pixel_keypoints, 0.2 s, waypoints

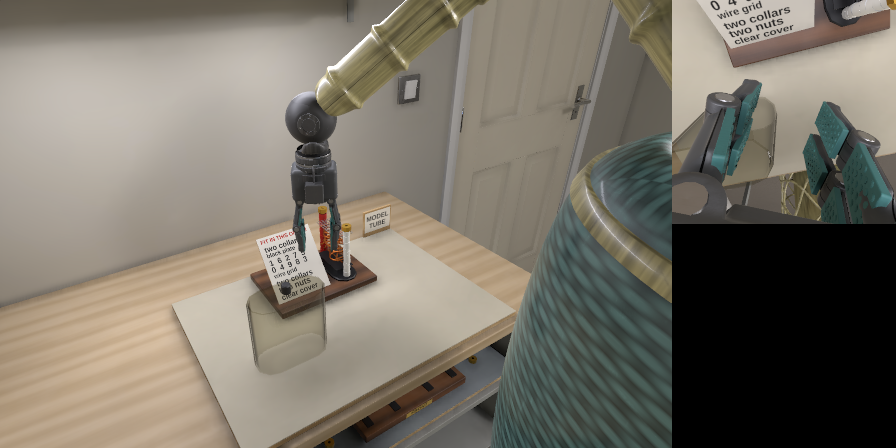R -35 25 858, 3 88 48, 100 -4 1, 48. Base. Camera 648, -2 -87 -49

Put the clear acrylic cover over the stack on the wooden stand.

R462448442447542437483532455 B500500500
